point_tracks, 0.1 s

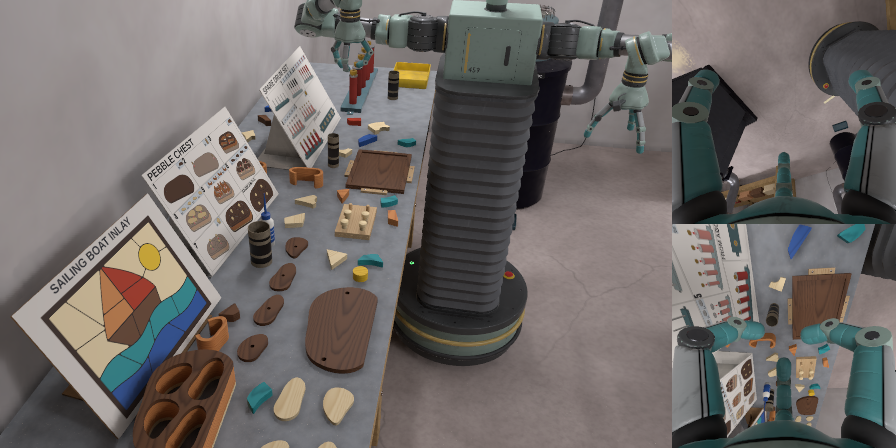R 42 -477 1941, 0 83 56, 72 38 -58, 42, tips 0 -32 137, 24 14 131, -24 14 131. L 775 -241 1728, 0 83 55, -98 -11 18, 142, tips 0 82 147, 71 -41 147, -71 -41 147. Base. Camera 981, 0 -83 -55
0: (349.0, 28.7, 1.874)
1: (341.3, 65.4, 1.959)
2: (356.2, 70.3, 1.923)
3: (0.000, -0.032, 0.137)
4: (0.024, 0.014, 0.131)
5: (-0.024, 0.014, 0.131)
10: (629.4, 93.1, 1.662)
11: (587.3, 132.1, 1.743)
12: (649.9, 137.3, 1.714)
13: (0.000, 0.082, 0.147)
14: (0.071, -0.041, 0.147)
15: (-0.071, -0.041, 0.147)
base: (0.000, 0.000, 0.000)

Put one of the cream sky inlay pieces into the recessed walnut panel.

0: (344.4, 27.6, 1.882)
1: (336.2, 63.9, 1.969)
2: (351.9, 69.4, 1.928)
3: (0.000, -0.032, 0.132)
4: (0.028, 0.016, 0.133)
5: (-0.028, 0.016, 0.133)
10: (629.4, 92.8, 1.663)
11: (587.2, 131.8, 1.743)
12: (649.9, 137.1, 1.714)
